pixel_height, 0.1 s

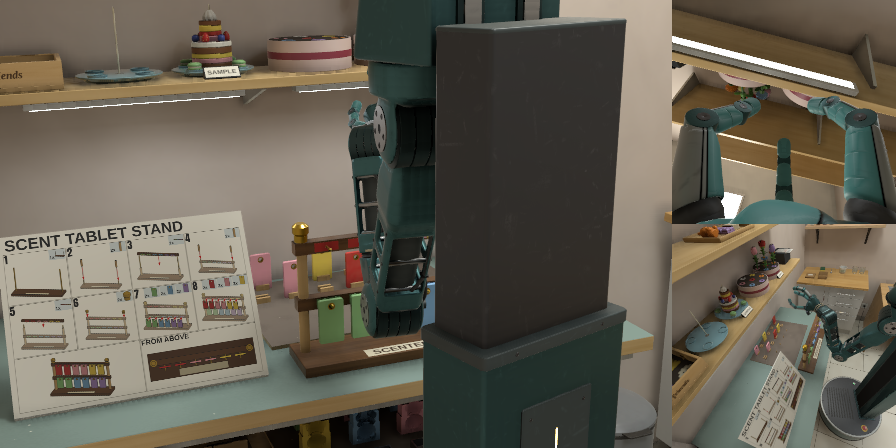R 68 206 1578, -21 -32 92, -90 -32 -31, 63, tips 0 -40 152, 35 20 153, -34 20 152. Base. Camera 667, -1 28 96, 100 3 0

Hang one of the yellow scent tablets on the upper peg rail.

R374096452495495500501t500500500i500500500m500500500
